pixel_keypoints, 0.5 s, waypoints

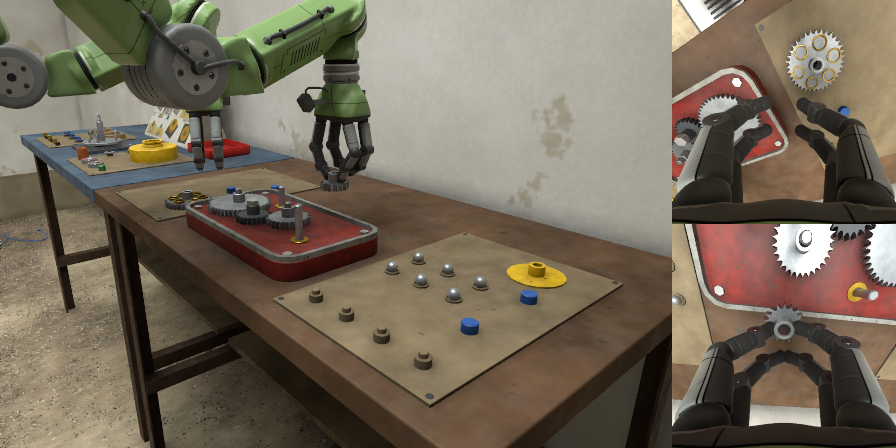R 11 -90 866, 1 95 32, -72 -22 66, 15, tips 18 -15 146, 18 16 146, -18 5 142, -18 -5 142. L -246 -125 978, 2 95 32, -20 -31 93, 27, tips 18 21 147, 18 -21 147, -18 -22 147, -18 22 146. Base. Camera 1082, -1 -95 -32

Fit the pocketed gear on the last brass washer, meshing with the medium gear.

R452307564458408568450406554t500524487i500465480m500477486r500523486 L352340553360425554357434550t500500500i500500500m500500500r500500500 B500500500
